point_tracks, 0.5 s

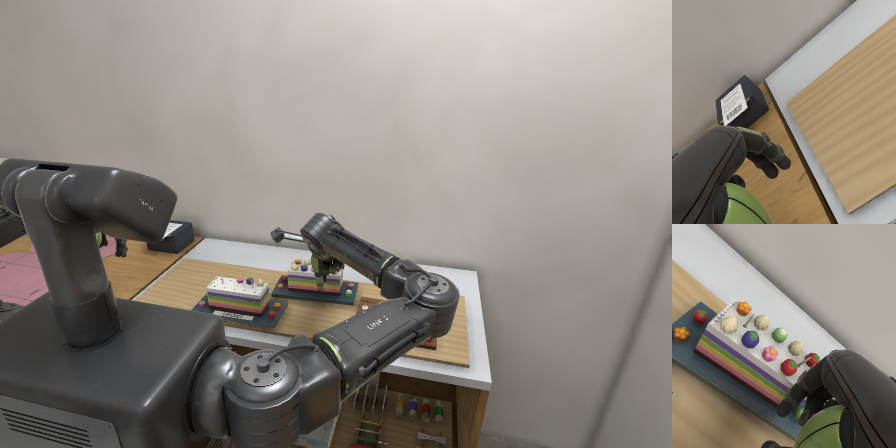R -35 150 1060, -1 91 42, 17 -41 90, 13, tips 15 27 124, 15 66 125, 6 44 74, -10 40 66, -21 39 60. L -583 92 1048, -1 91 41, -26 40 -88, 69, tips 15 -5 124, 23 -89 125, 6 -88 125, -10 -40 66, -22 -39 60. Base. Camera 1536, 1 -91 -42
0: (321.3, 239.5, 1.010)
1: (320.2, 284.1, 1.046)
2: (322.7, 277.4, 1.075)
3: (0.015, 0.027, 0.124)
4: (0.015, 0.066, 0.125)
5: (0.006, 0.044, 0.074)
6: (-0.010, 0.040, 0.066)
7: (-0.021, 0.039, 0.060)
10: (96.9, 216.0, 0.999)
11: (94.3, 267.5, 1.009)
12: (120.1, 251.0, 1.087)
13: (0.015, -0.005, 0.124)
14: (0.023, -0.089, 0.125)
15: (0.006, -0.088, 0.125)
16: (-0.010, -0.040, 0.066)
17: (-0.022, -0.039, 0.060)
base: (0.000, 0.000, 0.000)

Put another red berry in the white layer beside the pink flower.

0: (368.1, 253.9, 1.014)
1: (366.6, 297.9, 1.050)
2: (365.5, 290.7, 1.079)
6: (-0.010, 0.040, 0.065)
10: (97.0, 216.1, 0.999)
11: (94.3, 267.5, 1.009)
12: (120.2, 251.0, 1.087)
15: (0.006, -0.089, 0.125)
